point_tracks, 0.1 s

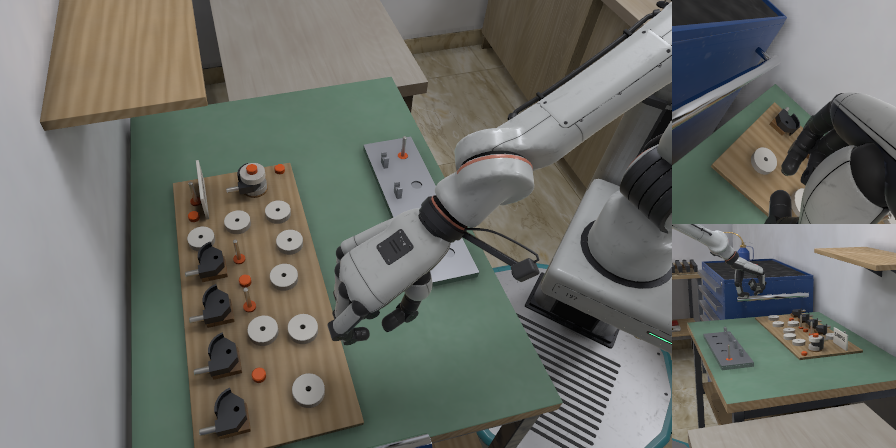R 54 154 786, -8 67 74, -91 25 -33, 8, tips 24 45 155, 25 88 156, 9 62 105, -14 57 94, -30 55 85. Base. Camera 827, -1 -64 -77
0: (384.9, 280.6, 0.697)
1: (381.2, 326.8, 0.791)
2: (363.7, 333.1, 0.781)
3: (0.024, 0.045, 0.155)
4: (0.025, 0.088, 0.156)
5: (0.009, 0.062, 0.105)
6: (-0.014, 0.057, 0.094)
7: (-0.030, 0.055, 0.085)
base: (0.000, 0.000, 0.000)

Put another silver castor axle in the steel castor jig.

0: (382.0, 279.9, 0.699)
1: (378.6, 326.2, 0.793)
2: (361.2, 332.4, 0.783)
5: (0.008, 0.062, 0.105)
6: (-0.014, 0.057, 0.093)
